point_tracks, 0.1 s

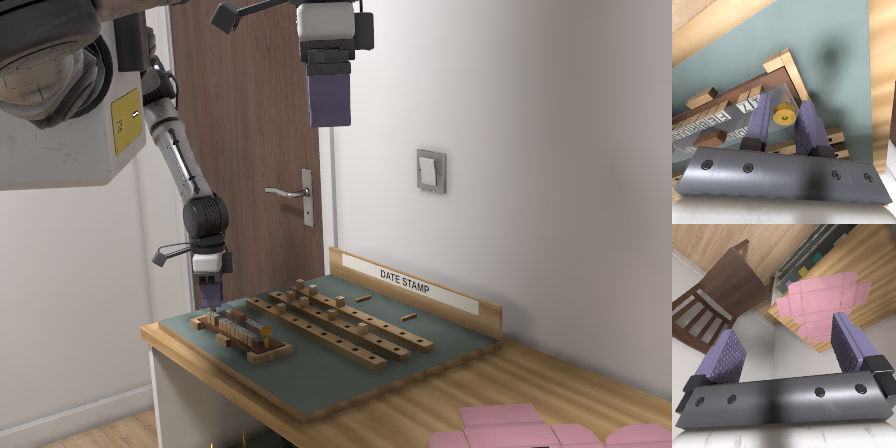R -8 -119 874, 4 96 26, -5 -26 96, 94. L -254 152 1758, 4 96 26, 0 -26 97, 29. Base. Camera 1513, -4 -96 -26
0: (322.1, -15.2, 0.842)
1: (329.6, 114.0, 0.819)
2: (324.8, 99.8, 0.929)
10: (207.0, 241.1, 1.726)
11: (213.1, 293.0, 1.781)
12: (209.9, 301.1, 1.734)
base: (0.000, 0.000, 0.000)

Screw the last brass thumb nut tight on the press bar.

10: (207.0, 241.1, 1.726)
11: (207.8, 293.6, 1.779)
12: (215.4, 300.5, 1.737)
